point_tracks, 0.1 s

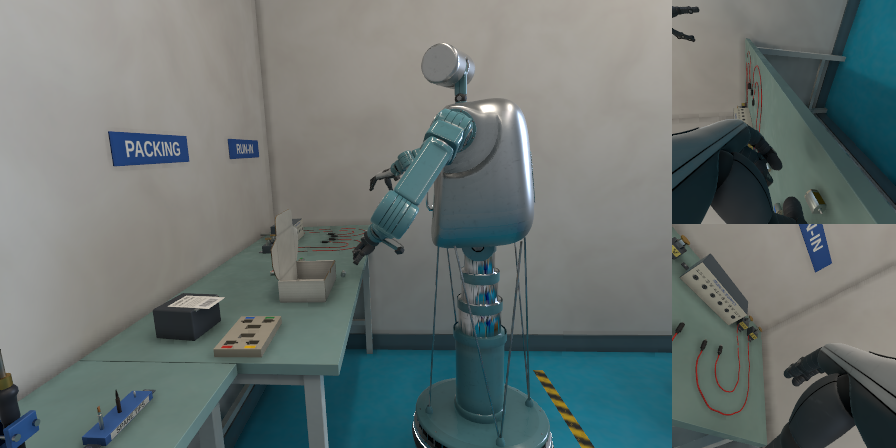R 220 -153 1950, 0 80 59, -81 -35 47, 96, tips 15 -12 123, 21 106 124, 4 106 125. L 58 132 1391, -64 76 15, -2 18 -98, 22, tips 17 -21 106, 16 -73 108, 6 -44 74. Base. Camera 421, -6 -98 -17
0: (382.6, 169.0, 1.878)
1: (391.5, 194.9, 1.922)
2: (370.6, 187.4, 1.977)
3: (0.015, -0.012, 0.123)
4: (0.021, 0.106, 0.124)
5: (0.004, 0.106, 0.125)
10: (374.7, 235.1, 1.373)
11: (352.0, 263.1, 1.371)
12: (351.8, 259.8, 1.412)
13: (0.017, -0.021, 0.106)
14: (0.016, -0.073, 0.108)
15: (0.006, -0.044, 0.074)
base: (0.000, 0.000, 0.000)

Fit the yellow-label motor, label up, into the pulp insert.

0: (382.6, 169.0, 1.878)
1: (391.4, 194.9, 1.922)
2: (370.6, 187.4, 1.977)
10: (373.6, 236.4, 1.373)
11: (350.8, 264.3, 1.371)
12: (350.7, 260.9, 1.413)
13: (0.016, -0.021, 0.107)
